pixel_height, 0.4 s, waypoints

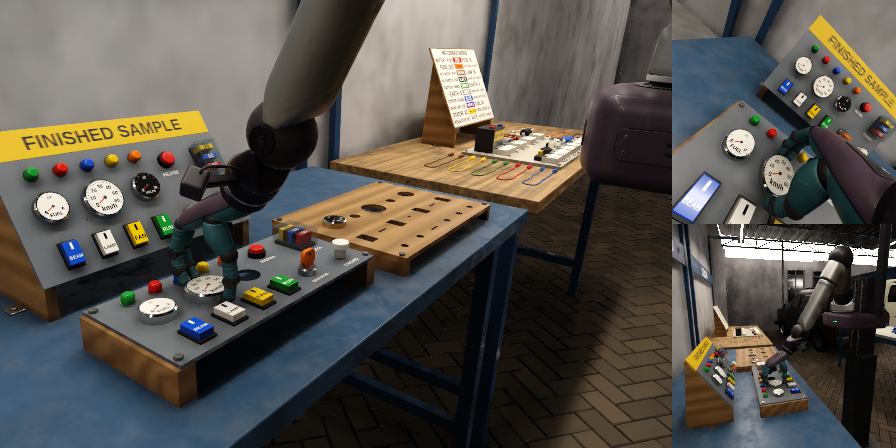R -156 302 617, 0 100 3, -83 -1 55, 57, tips 15 7 125, 24 79 125, 6 79 126, -10 43 56, -22 42 51. Base. Camera 335, 1 33 94, 100 -4 0

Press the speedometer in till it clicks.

R203267051500500499514t500496500i499511500m500510500r500498506l500498506 B499500500
